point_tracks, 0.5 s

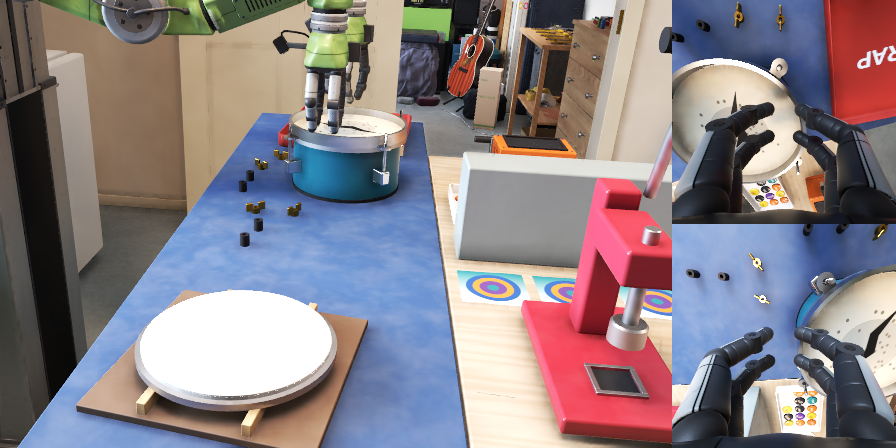R -18 -173 1154, -5 92 39, 14 -38 91, 22, tips 19 -19 147, 18 19 147, -18 19 146, -18 -19 147. L 19 -259 1348, -5 91 40, 43 -34 84, 22, tips 19 19 147, 18 -19 147, -18 -19 147, -18 19 147. Base. Camera 459, 4 -92 -40
0: (327.1, 48.2, 1.106)
1: (322.3, 123.7, 1.134)
2: (326.0, 117.5, 1.173)
3: (0.019, -0.019, 0.147)
4: (0.018, 0.019, 0.147)
5: (-0.018, 0.019, 0.146)
6: (-0.018, -0.019, 0.147)
10: (348.0, 29.5, 1.300)
11: (348.9, 90.0, 1.365)
12: (340.1, 93.9, 1.330)
13: (0.019, 0.019, 0.147)
14: (0.018, -0.019, 0.147)
15: (-0.018, -0.019, 0.147)
16: (-0.018, 0.019, 0.147)
base: (0.000, 0.000, 0.000)

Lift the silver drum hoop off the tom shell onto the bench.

0: (338.0, 45.0, 1.126)
1: (331.8, 119.2, 1.154)
2: (337.5, 113.4, 1.192)
5: (-0.018, 0.019, 0.147)
10: (363.2, 29.2, 1.317)
11: (361.8, 88.8, 1.384)
12: (357.1, 93.1, 1.347)
14: (0.018, -0.019, 0.146)
15: (-0.018, -0.020, 0.147)
16: (-0.018, 0.020, 0.147)
